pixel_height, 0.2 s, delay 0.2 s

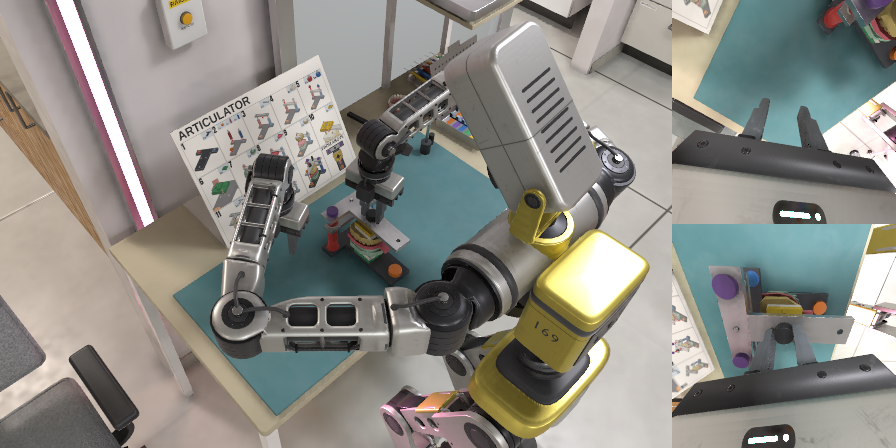R 73 978 843, 0 100 0, 83 0 -56, 25. L -115 971 753, 0 100 0, 94 0 -35, 40. Base. Camera 1138, 0 77 64, 100 1 0

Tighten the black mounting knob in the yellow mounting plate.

R371212158500511500475 L280243166 B500500500
